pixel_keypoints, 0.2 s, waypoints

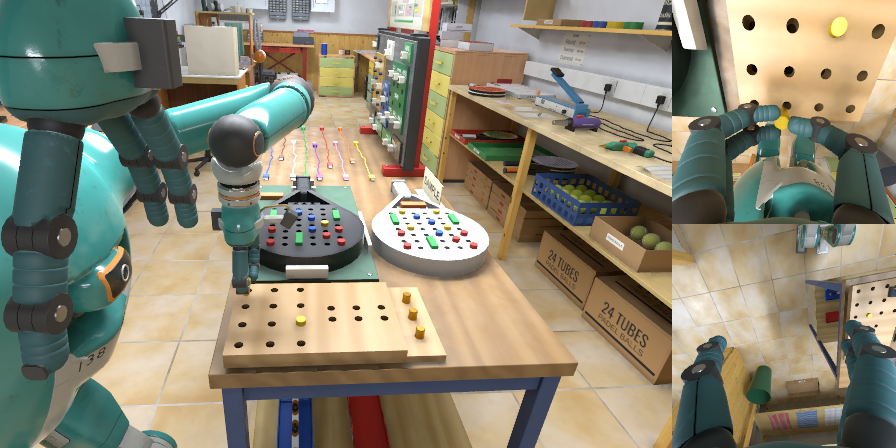R -128 20 255, -4 90 44, 4 -44 90, 126, tips 0 -75 146, 12 74 147, -12 74 147. L -145 98 675, -4 90 44, 9 44 -89, 6, tips 0 12 129, 12 -12 131, -12 -10 131. Base. Camera 445, 4 -90 -44

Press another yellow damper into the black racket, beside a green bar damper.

R244229501 L414457527418563530418553521t500496498i500505498m500505498 B500500500
